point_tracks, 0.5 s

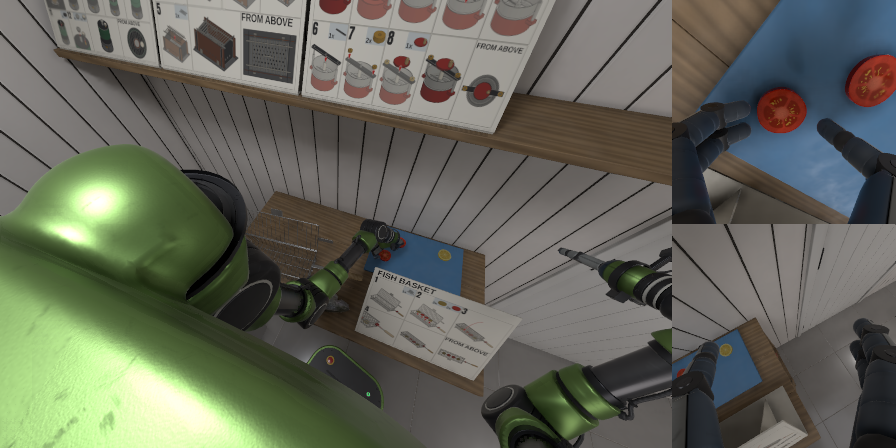R 613 113 519, 49 5 87, 68 60 -42, 126, tips 0 -75 146, 12 74 147, -12 74 147. L 219 124 985, 8 55 83, 95 -30 10, 62, tips 0 40 138, 12 -39 140, -12 -39 139. Base. Camera 1822, 0 -57 -82
0: (635.0, 280.6, 0.414)
1: (564.8, 251.2, 0.549)
2: (639.5, 294.8, 0.488)
3: (0.000, -0.075, 0.146)
4: (0.012, 0.074, 0.147)
5: (-0.012, 0.074, 0.147)
10: (387.9, 237.6, 0.886)
11: (393.4, 248.3, 0.989)
12: (376.2, 254.1, 0.981)
13: (0.000, 0.040, 0.138)
14: (0.012, -0.039, 0.140)
15: (-0.012, -0.039, 0.139)
base: (0.000, 0.000, 0.000)

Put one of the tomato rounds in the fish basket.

10: (386.3, 241.3, 0.909)
11: (389.2, 252.2, 1.012)
12: (377.6, 256.1, 1.006)
13: (0.000, 0.027, 0.129)
14: (0.012, -0.026, 0.131)
15: (-0.012, -0.026, 0.130)
